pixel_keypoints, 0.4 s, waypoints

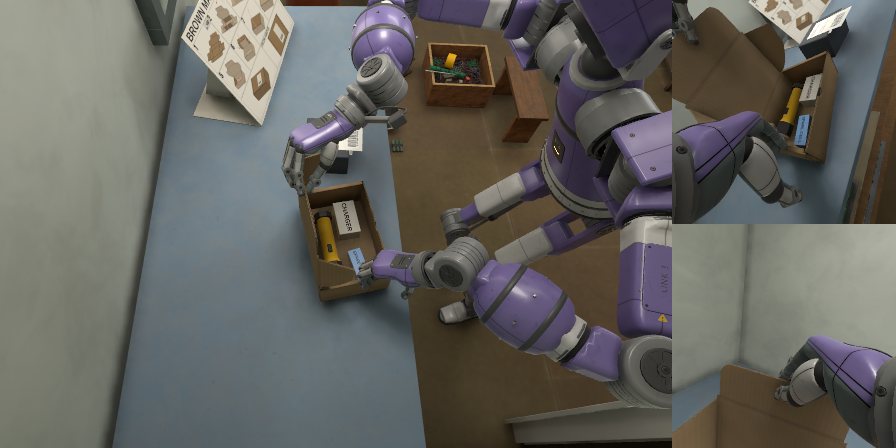R -54 -65 779, -22 84 49, -90 2 -44, 0, tips 16 41 125, 21 56 126, 4 54 125, -13 52 122. L 107 125 900, -7 60 80, 86 44 -26, 59, tips 15 -9 124, 21 -83 126, 4 -84 125, -12 -85 122. Base. Camera 948, 4 -46 -89

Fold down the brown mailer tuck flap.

R506355533480446511472443506t501513495i500490496m500497499r500498499 L560544504569606501533576504t500500500i500497500r500500499 B500500500
